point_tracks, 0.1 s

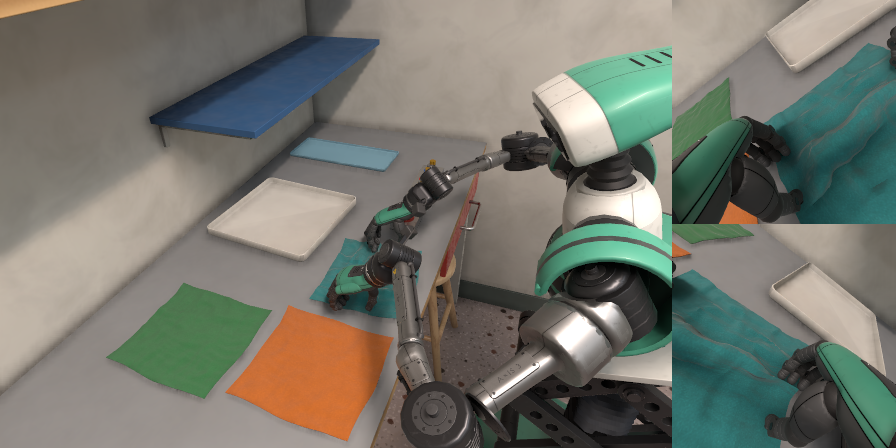R 128 64 1221, -2 88 48, -94 -18 29, 45, tips 14 17 124, 21 76 126, 4 79 126, -12 77 122, -28 78 109. L 47 174 1064, 7 76 65, 89 25 -39, 43, tips 15 -18 124, 21 -76 125, 4 -76 125, -13 -76 122, -28 -78 109. Base. Camera 760, -5 -83 -56
0: (388.1, 206.1, 1.163)
1: (397.2, 250.4, 1.211)
2: (372.5, 245.5, 1.230)
3: (0.014, 0.017, 0.124)
4: (0.021, 0.076, 0.126)
5: (0.004, 0.079, 0.126)
6: (-0.012, 0.077, 0.122)
7: (-0.028, 0.078, 0.109)
10: (353.6, 263.1, 0.985)
11: (368.7, 305.2, 1.051)
12: (343.3, 296.3, 1.076)
13: (0.015, -0.018, 0.124)
14: (0.021, -0.076, 0.125)
15: (0.004, -0.076, 0.125)
16: (-0.013, -0.076, 0.122)
17: (-0.028, -0.078, 0.109)
base: (0.000, 0.000, 0.000)

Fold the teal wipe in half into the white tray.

0: (386.1, 206.4, 1.166)
1: (397.0, 250.4, 1.212)
2: (372.2, 246.2, 1.233)
3: (0.015, 0.017, 0.124)
6: (-0.012, 0.076, 0.122)
10: (353.9, 264.2, 0.987)
11: (368.5, 306.2, 1.053)
12: (342.7, 296.8, 1.077)
13: (0.015, -0.017, 0.124)
14: (0.021, -0.075, 0.125)
15: (0.004, -0.076, 0.126)
